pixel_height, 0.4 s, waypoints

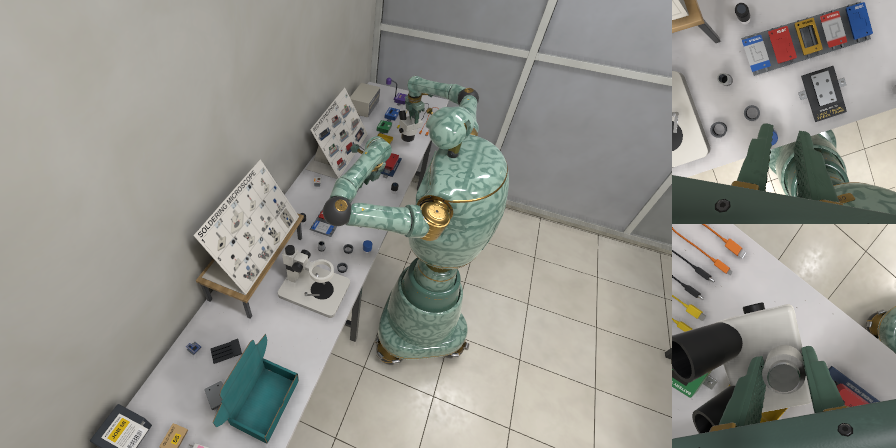R 422 1259 1863, 12 99 5, 44 -1 -90, 34. L 114 1089 1183, -18 96 23, 81 1 59, 22. Base. Camera 1443, 1 75 67, 100 -1 0

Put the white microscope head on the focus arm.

R405120213501455501466 L362182355500500500500 B501499500
